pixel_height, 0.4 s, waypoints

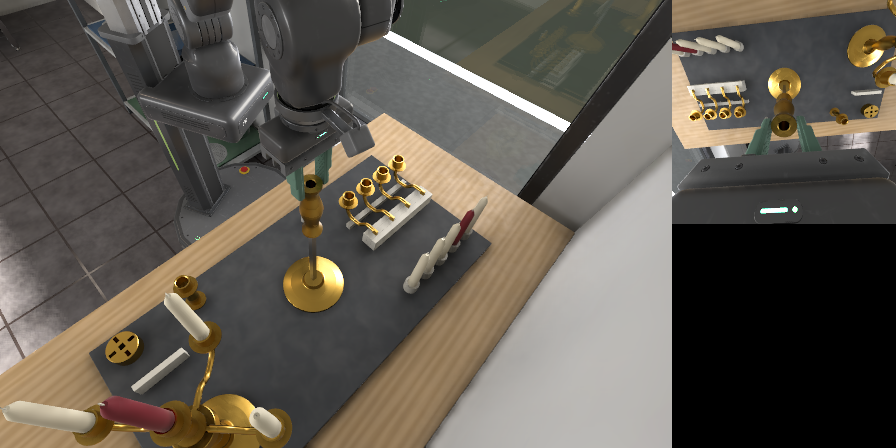R -22 384 332, 0 100 1, -72 1 -69, 36. Camera 742, 3 83 56, 100 -4 0

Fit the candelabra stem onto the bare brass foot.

R311231225501500501490
